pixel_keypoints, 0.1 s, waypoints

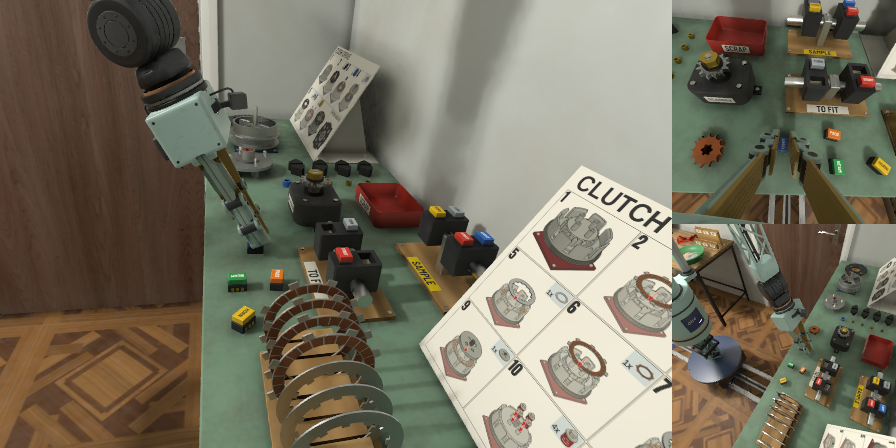R -137 9 717, 36 78 51, 16 48 -86, 17. Camera 403, 11 -88 -47

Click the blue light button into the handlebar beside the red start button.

R384408492419495483419503504
